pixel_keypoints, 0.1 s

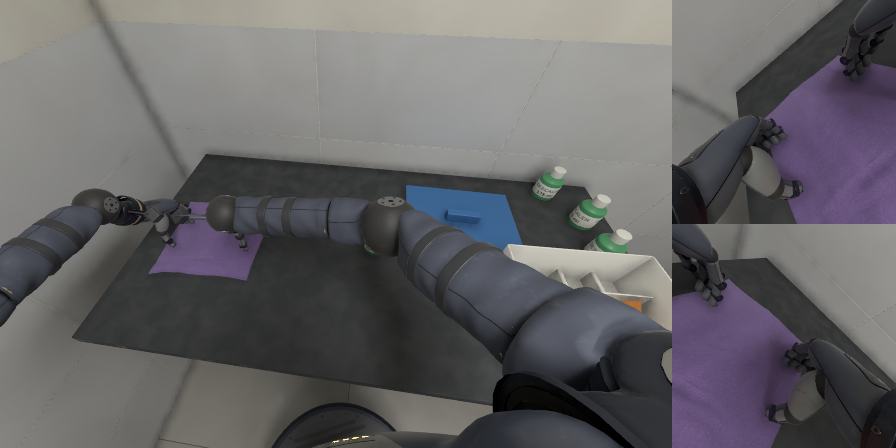R -240 28 741, -5 65 76, -5 -76 64, 67, tips 15 6 124, 21 87 125, 4 87 125, -13 88 122, -28 90 109. L -424 19 750, 6 66 75, -20 74 -64, 67, tips 15 -6 124, 21 -88 125, 4 -87 125, -13 -88 122, -27 -90 109. Base. Head -15 50. Camera 606, 0 -64 -77

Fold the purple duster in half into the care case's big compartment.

R402468504408535500414495507t500501500i500500500m500500500r500500500l500500500 L322462505337528505355493504t500500500i500500500m500501500r500500500l500500499 B500500500
